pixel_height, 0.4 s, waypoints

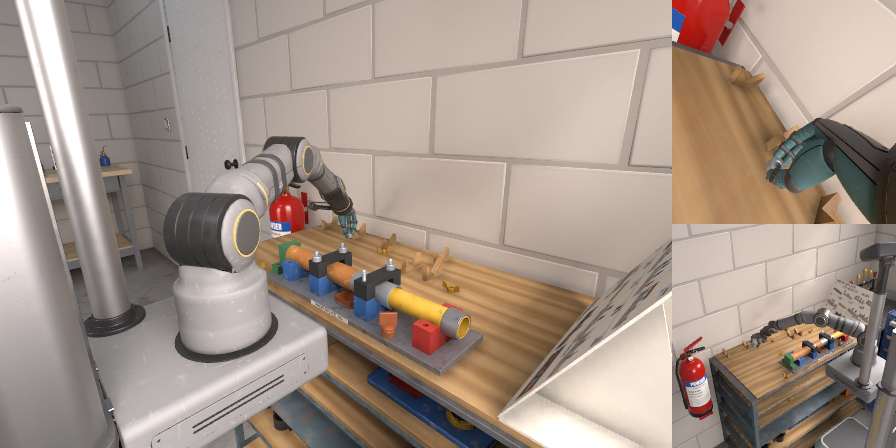R 29 361 1120, 6 99 13, 45 -14 88, 13, tips 12 25 104, 18 51 105, 4 50 105. Base. Camera 411, -1 28 96, 100 4 0

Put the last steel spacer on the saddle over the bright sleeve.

R348195184500473501487t501514496i499491497m500495498 B500500500
